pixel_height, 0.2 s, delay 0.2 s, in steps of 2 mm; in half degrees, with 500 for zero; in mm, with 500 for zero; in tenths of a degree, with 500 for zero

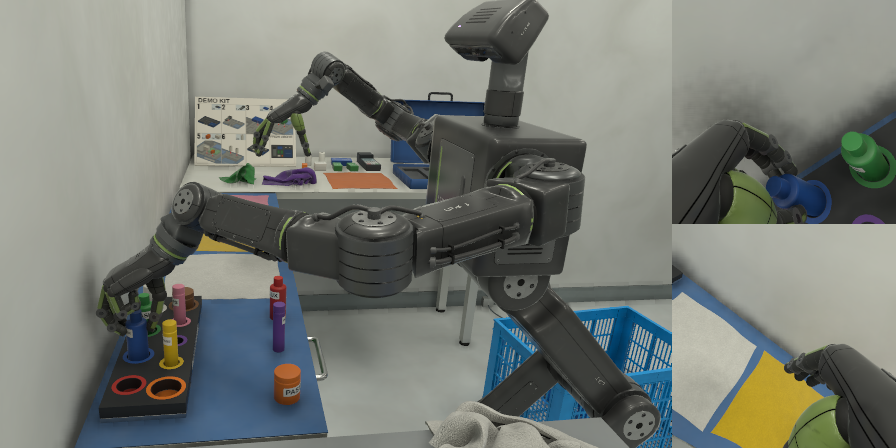R -115 261 1312, 0 100 0, -99 0 -17, 96, tips 15 -12 123, 21 106 124, 4 106 125, -13 107 122, -28 104 102. L -294 438 768, -1 100 0, 99 1 17, 25, tips 16 -25 124, 24 -65 125, 6 -65 125, -10 -43 56, -22 -42 51. Base. Camera 1321, 2 32 95, 100 -5 0

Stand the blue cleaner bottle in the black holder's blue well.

R282150530 L135329436500500500485t501489498i499506498m500505498r500500500l500500500 B500500500
